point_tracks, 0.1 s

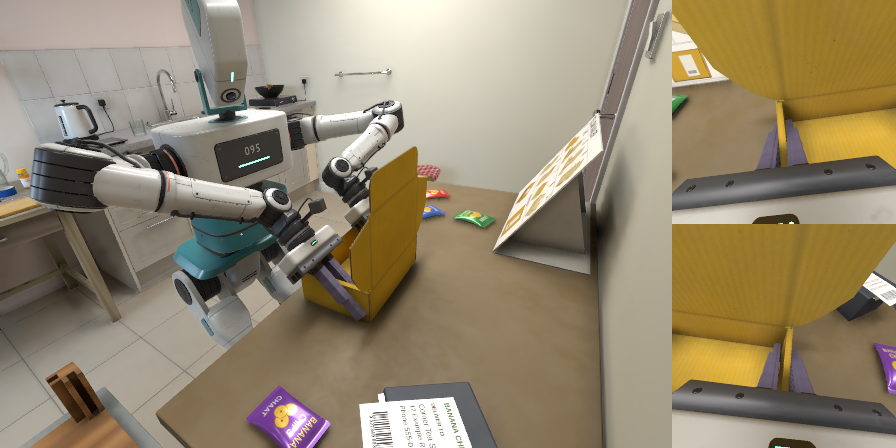R 47 160 614, 67 74 -7, -54 42 -73, 14. L 171 70 784, 65 76 -6, -54 41 -73, 9. Camera 451, -7 -89 -45
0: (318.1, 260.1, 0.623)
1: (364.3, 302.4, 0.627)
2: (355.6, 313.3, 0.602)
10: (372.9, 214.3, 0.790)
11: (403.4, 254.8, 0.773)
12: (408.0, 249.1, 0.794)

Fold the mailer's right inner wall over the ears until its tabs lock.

0: (318.3, 261.5, 0.624)
1: (363.1, 305.7, 0.622)
2: (357.9, 312.2, 0.607)
10: (372.3, 214.5, 0.791)
11: (403.3, 254.2, 0.775)
12: (406.6, 250.3, 0.790)
